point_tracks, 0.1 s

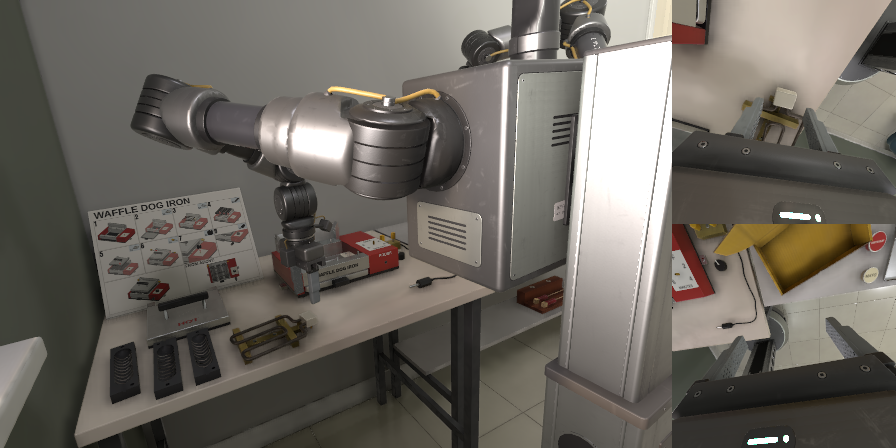R 396 -201 1082, 9 96 27, 87 -21 45, 110. L -65 152 826, 9 96 27, 60 17 -78, 56. Base. Camera 452, -9 -96 -27
0: (471.7, 111.0, 1.049)
1: (455.1, 156.9, 1.052)
2: (486.4, 151.2, 1.111)
10: (299.3, 240.5, 0.794)
11: (315.2, 297.1, 0.796)
12: (296.7, 286.4, 0.856)
base: (0.000, 0.000, 0.000)

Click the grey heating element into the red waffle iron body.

0: (471.7, 111.1, 1.049)
1: (455.2, 157.0, 1.053)
2: (486.5, 151.3, 1.112)
10: (298.4, 245.5, 0.791)
11: (313.6, 302.6, 0.793)
12: (296.7, 290.8, 0.855)
